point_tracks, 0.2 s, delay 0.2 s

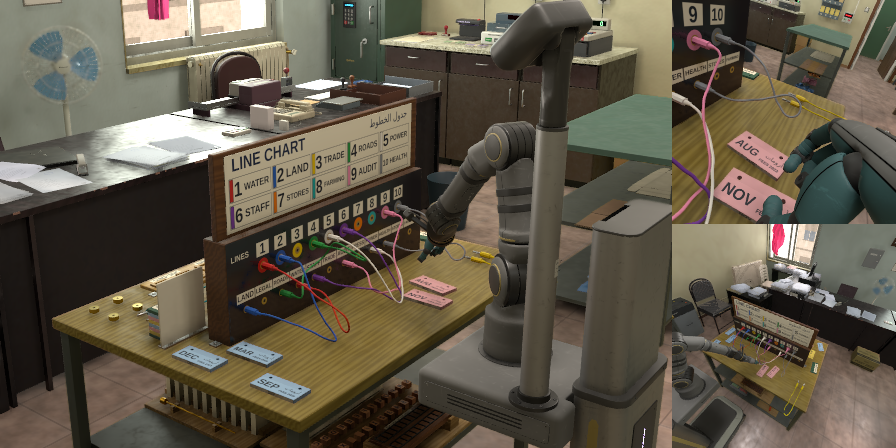R 221 84 2234, -39 72 57, 61 -26 75, 15, tips 14 20 91, 14 59 91, 5 37 63. Base. Camera 942, -1 -95 -32
0: (448.4, 222.2, 2.165)
1: (421.7, 259.5, 2.221)
2: (429.3, 255.4, 2.247)
3: (0.014, 0.020, 0.091)
4: (0.014, 0.059, 0.091)
5: (0.005, 0.037, 0.063)
base: (0.000, 0.000, 0.000)

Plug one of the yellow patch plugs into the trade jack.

0: (448.9, 222.3, 2.167)
1: (422.1, 259.6, 2.223)
2: (429.8, 255.6, 2.249)
4: (0.014, 0.058, 0.091)
base: (0.000, -0.079, -0.001)
